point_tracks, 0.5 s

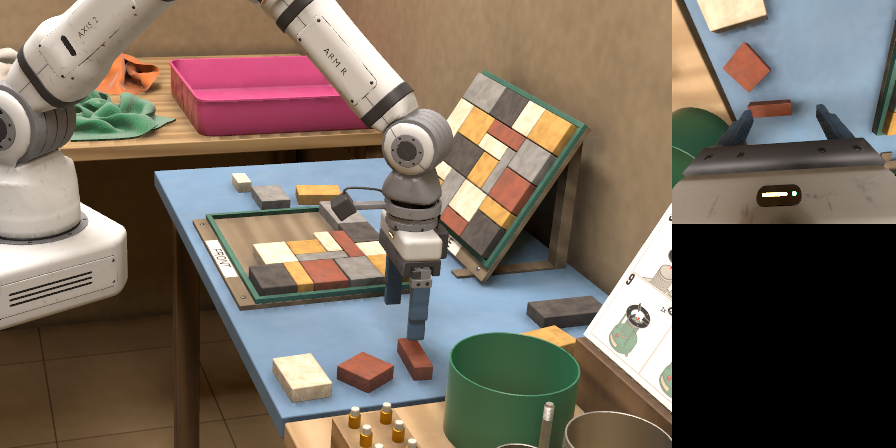R 86 111 1351, -5 93 36, -23 -37 90, 91. Camera 661, 5 -93 -37
0: (410.2, 222.7, 1.307)
1: (416.0, 331.2, 1.301)
2: (391.0, 292.3, 1.401)

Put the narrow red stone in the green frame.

0: (423.2, 238.3, 1.290)
1: (429.3, 348.4, 1.284)
2: (403.4, 307.8, 1.384)
